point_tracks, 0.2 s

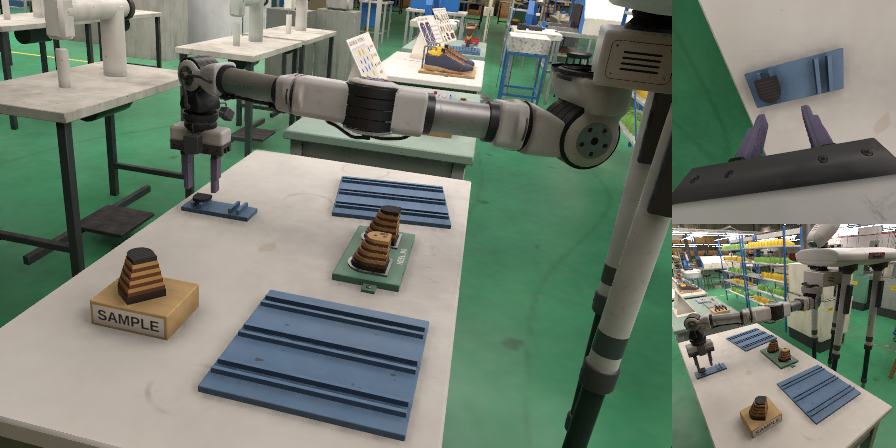R -277 -82 1230, -7 92 40, 97 16 -20, 48. Base. Camera 494, 8 -92 -39
0: (199.7, 126.0, 1.183)
1: (185.4, 180.6, 1.237)
2: (215.8, 185.6, 1.223)
base: (0.000, 0.000, 0.000)

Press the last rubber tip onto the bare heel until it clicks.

0: (199.8, 125.8, 1.182)
1: (185.5, 180.5, 1.236)
2: (215.9, 185.5, 1.223)
base: (0.015, -0.023, -0.002)
